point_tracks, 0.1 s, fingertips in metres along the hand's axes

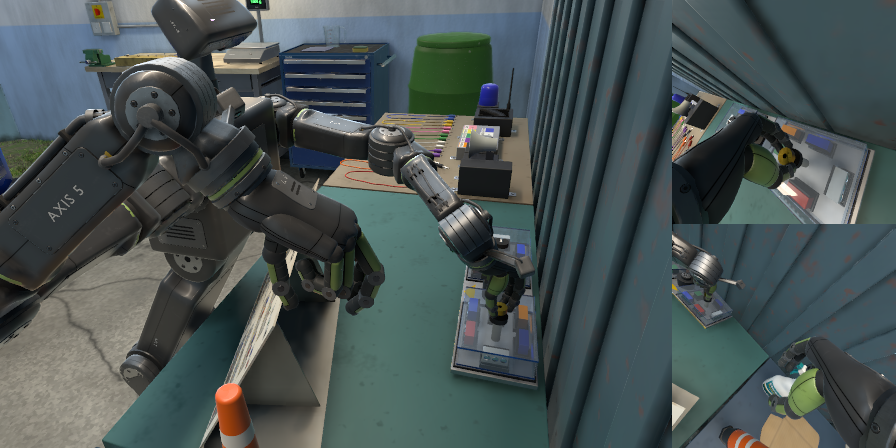R -14 71 454, 5 88 48, 100 -2 -7, 46, tips 15 16 124, 24 77 126, 6 77 125, -10 40 66, -21 39 59. L 306 155 864, 5 88 47, -82 31 -49, 19, tips 14 -29 124, 24 -63 125, 6 -64 125, -10 -43 56, -22 -42 51. Base. Camera 660, -5 -88 -48
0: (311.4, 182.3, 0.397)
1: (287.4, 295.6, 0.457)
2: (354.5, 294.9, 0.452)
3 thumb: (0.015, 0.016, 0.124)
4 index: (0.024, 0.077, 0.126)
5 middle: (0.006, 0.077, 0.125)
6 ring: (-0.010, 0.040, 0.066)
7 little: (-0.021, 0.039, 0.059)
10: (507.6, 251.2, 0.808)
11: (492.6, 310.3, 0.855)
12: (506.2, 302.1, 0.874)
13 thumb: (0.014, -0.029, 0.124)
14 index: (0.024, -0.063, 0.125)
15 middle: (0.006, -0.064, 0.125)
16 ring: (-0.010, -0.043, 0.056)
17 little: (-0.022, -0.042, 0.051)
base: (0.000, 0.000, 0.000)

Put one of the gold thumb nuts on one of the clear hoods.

0: (312.2, 182.1, 0.398)
1: (288.1, 295.4, 0.457)
2: (355.1, 294.7, 0.452)
7 little: (-0.021, 0.039, 0.060)
10: (508.2, 250.3, 0.809)
11: (494.3, 306.8, 0.862)
12: (506.1, 304.5, 0.867)
13 thumb: (0.016, -0.048, 0.118)
14 index: (0.023, -0.056, 0.123)
15 middle: (0.006, -0.055, 0.121)
16 ring: (-0.010, -0.044, 0.055)
17 little: (-0.021, -0.041, 0.052)
